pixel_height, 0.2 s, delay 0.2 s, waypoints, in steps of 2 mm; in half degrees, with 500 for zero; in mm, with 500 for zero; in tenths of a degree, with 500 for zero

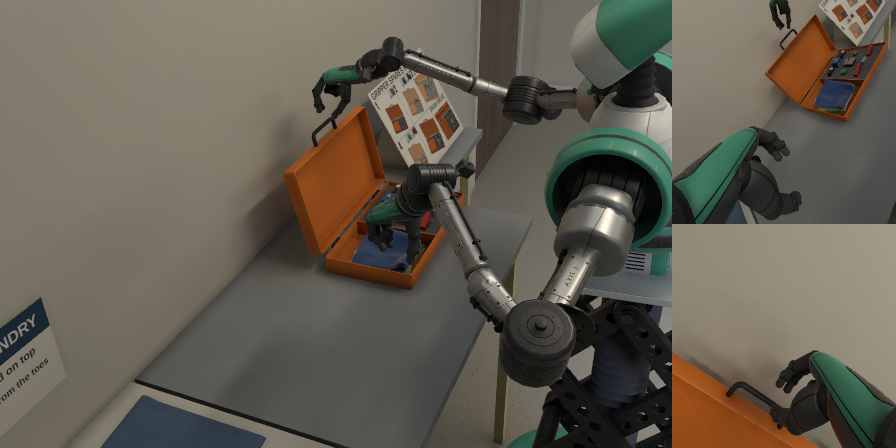R -64 710 1733, -31 94 14, -86 -34 39, 23, tips 15 28 125, 23 65 125, 6 66 125, -10 40 66, -22 39 59. L 66 773 1188, 1 100 1, 62 0 -78, 51, tips 15 -14 124, 24 -80 126, 6 -80 125, -10 -41 66, -22 -39 60. Base. Camera 1838, -3 51 86, 100 6 0

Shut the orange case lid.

R326109564500500500500t500500499i500500500m500500500r500500499l500499500 L397250533500499500501t500501500m500500500r500500500l500500500 B500500500
